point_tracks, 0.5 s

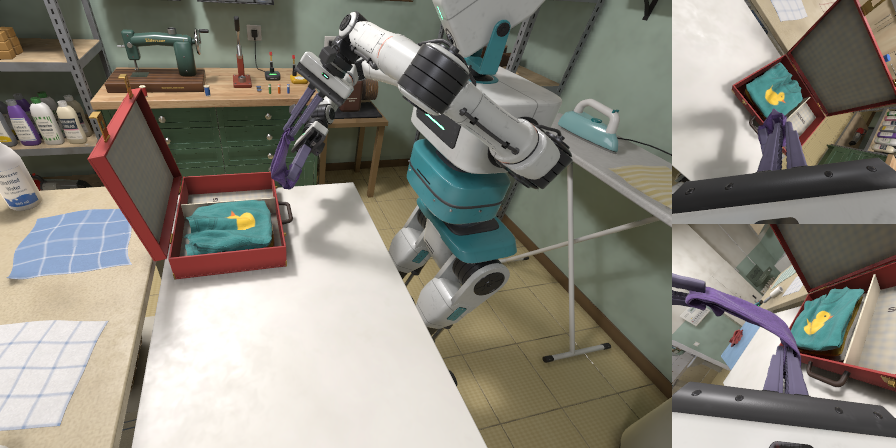R -123 -129 968, -32 82 -48, -53 27 80, 4. L -109 -233 859, -60 68 43, -79 -60 -14, 7. Base. Camera 681, 7 -77 -63
0: (305.8, 145.2, 1.027)
1: (292.1, 174.4, 0.959)
2: (288.4, 177.7, 0.978)
10: (318.5, 86.2, 0.808)
11: (285.8, 124.2, 0.857)
12: (294.7, 131.3, 0.861)
base: (0.000, 0.000, 0.000)

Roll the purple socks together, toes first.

0: (306.0, 145.4, 1.027)
1: (289.7, 173.7, 0.960)
2: (291.2, 178.5, 0.976)
10: (317.6, 91.0, 0.816)
11: (285.5, 127.8, 0.869)
12: (294.5, 135.0, 0.873)
